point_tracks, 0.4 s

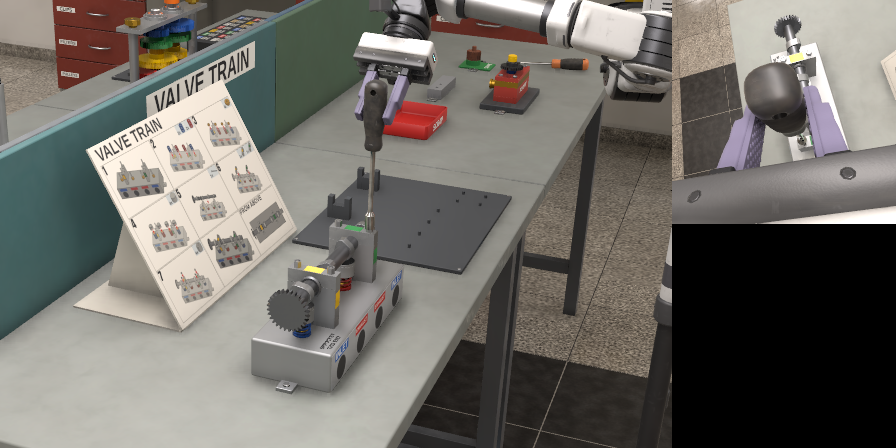R 56 -160 1613, -33 87 -38, -91 -19 36, 32. Base. Camera 1671, 3 -92 -39
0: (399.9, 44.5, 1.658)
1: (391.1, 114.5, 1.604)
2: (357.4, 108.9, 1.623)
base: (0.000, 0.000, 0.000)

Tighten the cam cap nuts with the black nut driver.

0: (406.7, 48.2, 1.655)
1: (380.0, 115.7, 1.611)
2: (367.9, 113.0, 1.620)
